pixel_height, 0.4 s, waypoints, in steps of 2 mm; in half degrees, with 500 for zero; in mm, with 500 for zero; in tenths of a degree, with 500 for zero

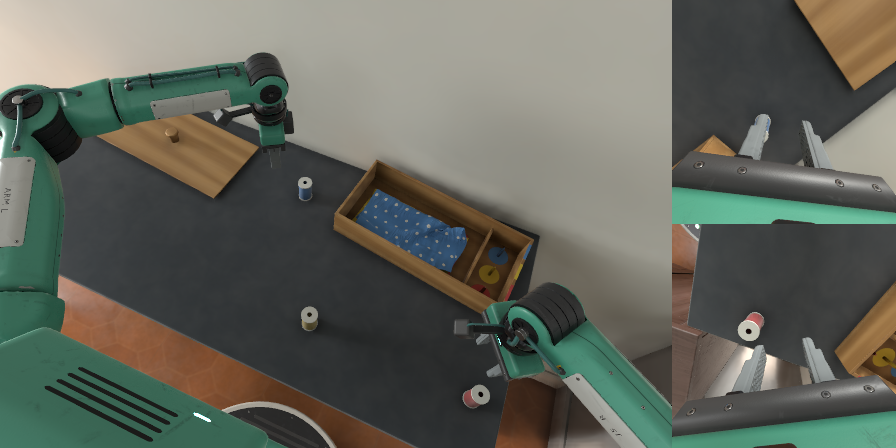R 305 743 188, 0 100 0, -16 0 99, 46. L -101 733 621, 1 100 1, -16 -1 99, 39. Base. Camera 1706, 4 85 52, 100 -5 0

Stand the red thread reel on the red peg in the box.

R497388483500481500500 L234139489500467500499 B500500500
